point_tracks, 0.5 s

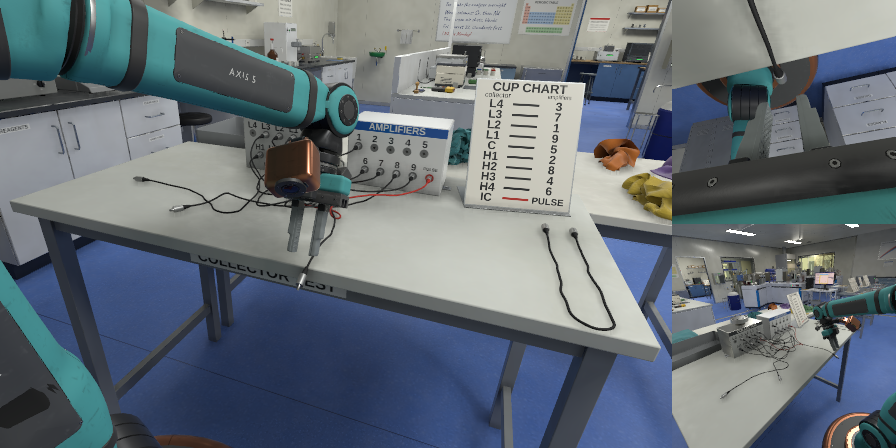R -53 37 651, -17 99 1, 94 17 -29, 27. Camera 364, 3 -90 -43
0: (315.3, 172.9, 0.650)
1: (289.7, 243.0, 0.658)
2: (316.0, 248.3, 0.644)

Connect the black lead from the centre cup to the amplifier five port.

0: (313.9, 190.4, 0.658)
1: (287.9, 259.5, 0.664)
2: (314.1, 265.0, 0.651)
